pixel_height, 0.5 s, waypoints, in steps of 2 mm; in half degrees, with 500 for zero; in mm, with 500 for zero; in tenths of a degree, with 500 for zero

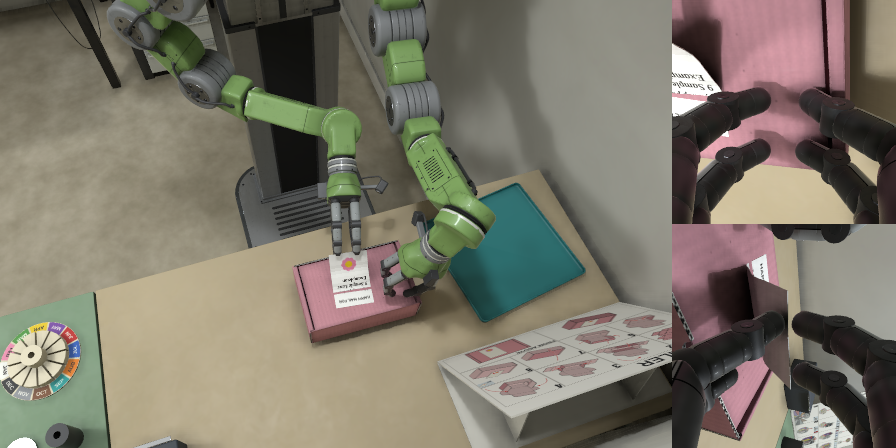R 28 922 452, 5 33 -94, 2 -95 -32, 4, tips 19 -7 147, 18 13 147, -18 13 147, -18 -40 147. L 132 954 391, -31 95 -4, 95 31 10, 16, tips 18 16 147, 18 -16 147, -18 -16 147, -18 16 147. Base. Camera 1826, 1 88 48, 100 -1 0

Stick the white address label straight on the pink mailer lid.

R346248448500500500497t500504499i500494499m500491499r500503500 L398283435500500500501t500501500i500501501m500500500r500503501 B501501500
